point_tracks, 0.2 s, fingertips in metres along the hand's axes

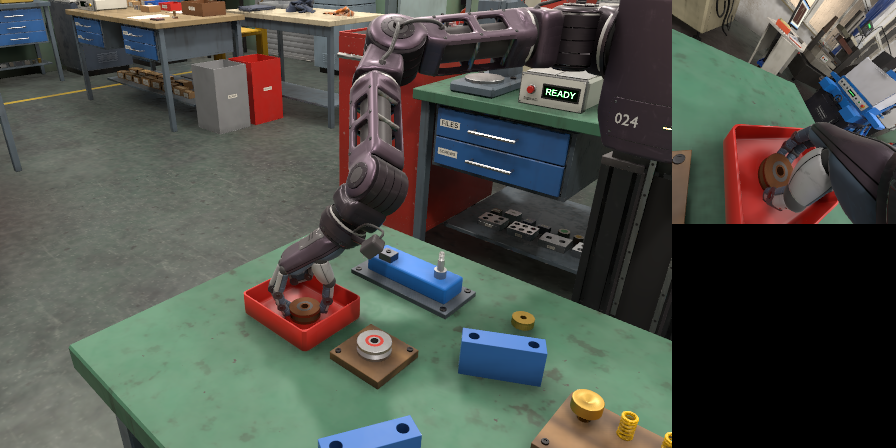R -44 114 762, 1 89 45, -100 0 2, 37, tips 13 14 105, 20 64 105, 5 63 105, -8 35 48, -18 35 43. Base. Camera 1284, -1 -89 -45
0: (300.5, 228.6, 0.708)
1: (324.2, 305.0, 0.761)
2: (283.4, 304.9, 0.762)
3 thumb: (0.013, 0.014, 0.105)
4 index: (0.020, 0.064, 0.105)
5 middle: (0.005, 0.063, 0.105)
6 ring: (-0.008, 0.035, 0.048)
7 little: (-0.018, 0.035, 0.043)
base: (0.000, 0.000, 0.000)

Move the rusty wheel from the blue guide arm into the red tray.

0: (301.2, 228.7, 0.708)
1: (325.7, 305.1, 0.761)
2: (283.1, 305.0, 0.762)
3 thumb: (0.013, 0.012, 0.105)
4 index: (0.020, 0.067, 0.105)
5 middle: (0.005, 0.066, 0.105)
7 little: (-0.018, 0.034, 0.043)
